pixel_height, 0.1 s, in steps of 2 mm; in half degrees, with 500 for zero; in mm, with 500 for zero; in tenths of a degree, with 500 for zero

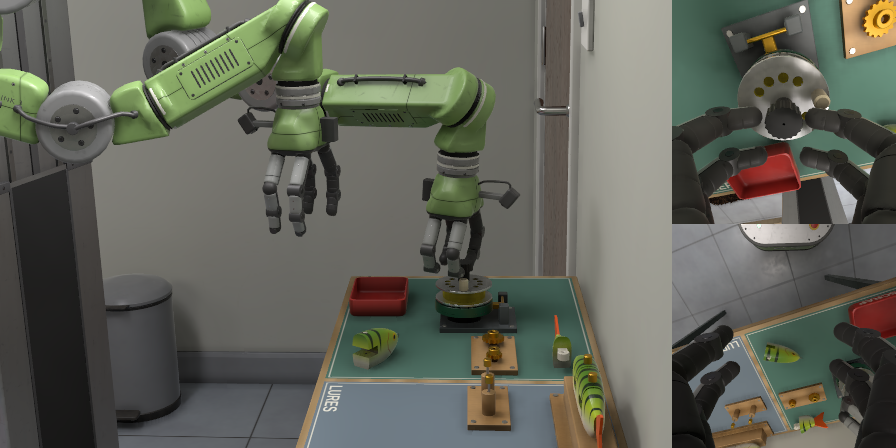R -58 385 1442, 0 100 0, 40 0 92, 85, tips 18 -51 147, 18 51 147, -18 51 147, -18 -51 147. L 149 503 1527, -6 100 2, -40 -1 -91, 32, tips 18 23 131, 18 -24 131, -18 -21 130, -18 22 130. Base. Camera 1359, -1 27 96, 100 4 0

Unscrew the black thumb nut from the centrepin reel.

R303213487500500500501t500499500i500500500m500500500r500500500 L455268429500563499499t500500500i500501500m500499500r500501500 B500500500
